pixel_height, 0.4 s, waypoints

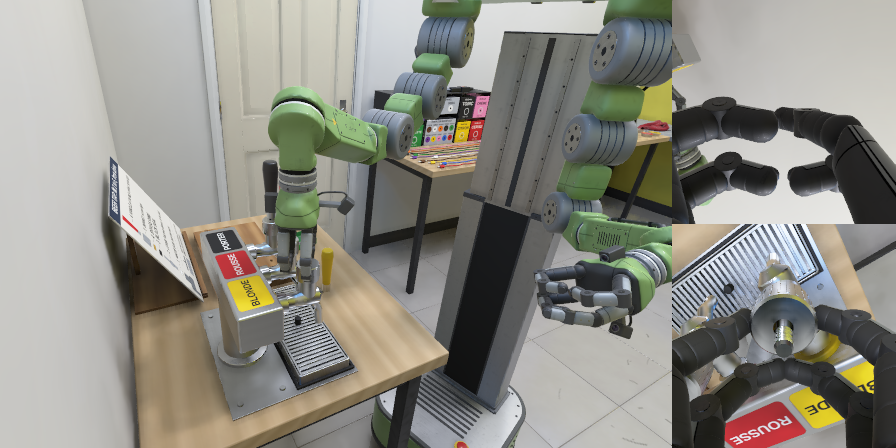R -50 366 562, 0 100 1, -4 1 -100, 34, tips 17 -25 146, 18 25 146, -18 5 139, -18 -5 139. L 298 312 393, -91 16 -39, 32 -35 -88, 0, tips 0 0 147, 18 -11 108, -18 -11 108, -18 11 108. Base. Camera 605, 2 45 89, 100 -4 0

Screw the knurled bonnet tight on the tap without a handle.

R296264241499503501505t500497500i500502500m500506501r500494501 L551311292500500500500t500500500i500499501m500499500r500500501 B500500500
